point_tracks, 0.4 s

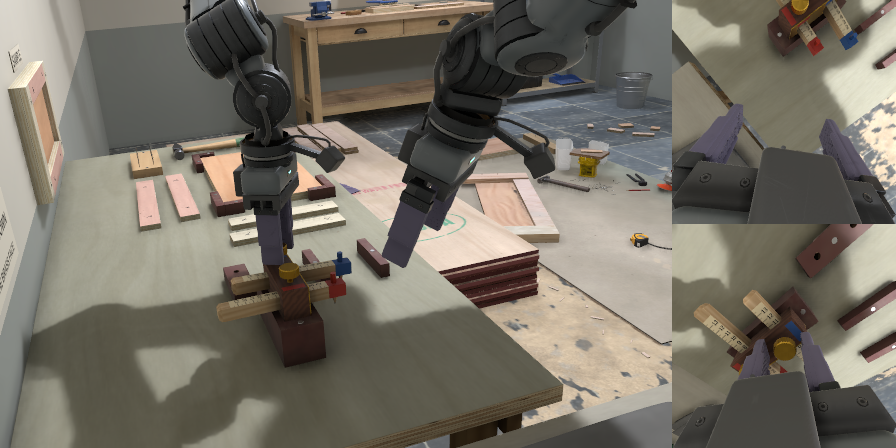R -79 32 875, 6 92 39, 20 -39 90, 40. L 89 11 718, -26 81 52, 47 -36 80, 94. Base. Camera 482, -6 -92 -38
0: (268.5, 162.1, 0.829)
1: (270.5, 256.0, 0.848)
2: (282.8, 237.4, 0.902)
10: (453.1, 137.8, 0.655)
11: (432.6, 214.4, 0.764)
12: (394.6, 252.9, 0.672)
base: (0.000, 0.000, 0.000)

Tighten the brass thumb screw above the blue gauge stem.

0: (269.0, 162.0, 0.829)
1: (275.5, 249.5, 0.866)
2: (279.6, 243.3, 0.884)
10: (452.9, 137.6, 0.656)
11: (432.5, 214.2, 0.764)
12: (394.4, 252.8, 0.672)
